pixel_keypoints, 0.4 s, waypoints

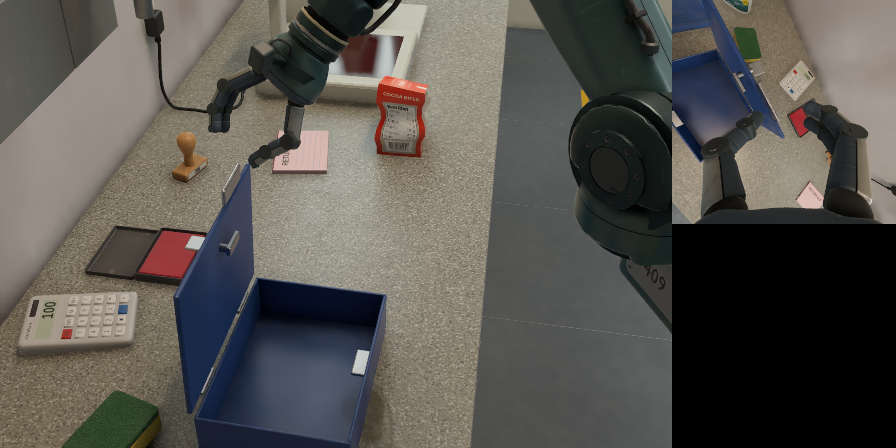R -104 -91 885, -61 73 31, -71 -68 19, 41, tips 0 -28 122, 10 27 123, -10 27 123. Camera 753, -1 -80 -60

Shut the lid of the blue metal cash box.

R468290511419442511386395509t500505500i500496500m500496500
